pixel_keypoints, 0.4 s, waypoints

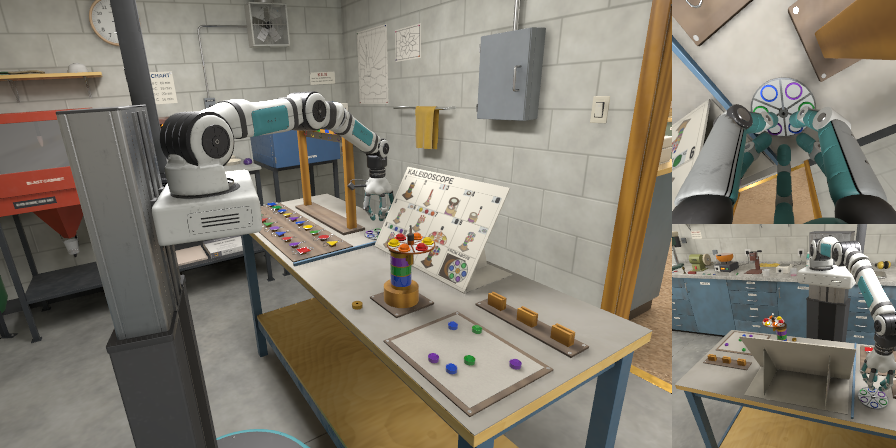R 161 -32 1511, 6 94 32, 83 -23 50, 33, tips 0 -25 146, 23 -8 147, 14 20 147, -14 20 146, -23 -7 147. Base. Camera 535, -6 -95 -32

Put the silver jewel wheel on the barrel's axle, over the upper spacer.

R541459510538506512546503508t500502499i497501498m498498499r501499499l504501498 B500499500
